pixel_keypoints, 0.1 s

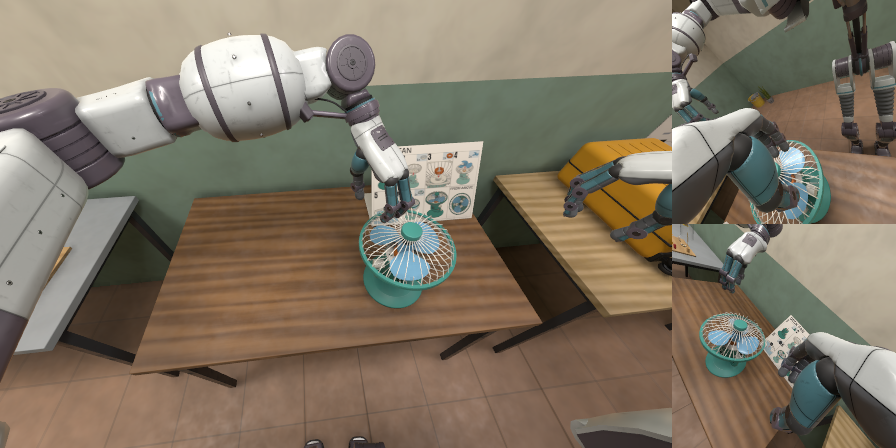R 487 -9 447, -1 64 77, -55 -65 53, 54, tips 21 21 153, 34 95 155, 9 95 154. L 83 -47 524, 0 63 78, -70 -56 45, 60, tips 21 -18 153, 34 -98 155, 9 -99 155. Camera 760, 0 -64 -77

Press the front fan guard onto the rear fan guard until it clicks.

done
